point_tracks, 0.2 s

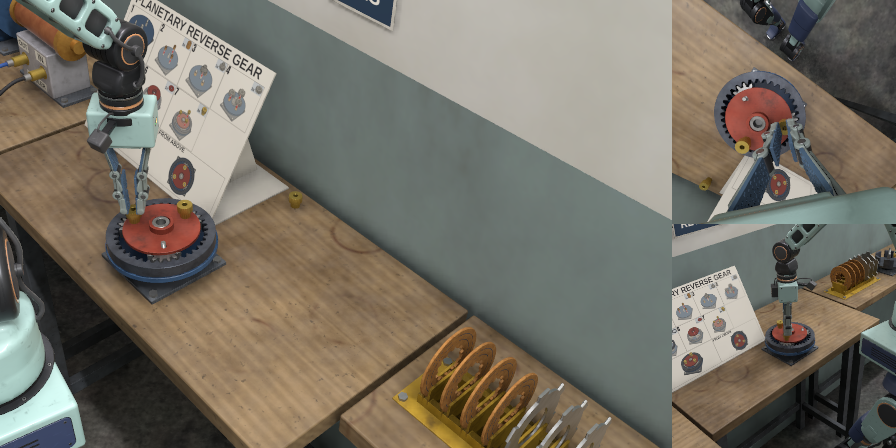R -329 -38 1288, -8 77 64, -100 -2 -9, 12. Base. Camera 934, 7 -77 -64
0: (124.6, 137.2, 1.211)
1: (141.5, 199.6, 1.289)
2: (121.1, 199.1, 1.286)
base: (0.000, 0.000, 0.000)

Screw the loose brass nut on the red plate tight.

0: (125.2, 136.7, 1.213)
1: (142.4, 199.1, 1.290)
2: (121.7, 198.6, 1.287)
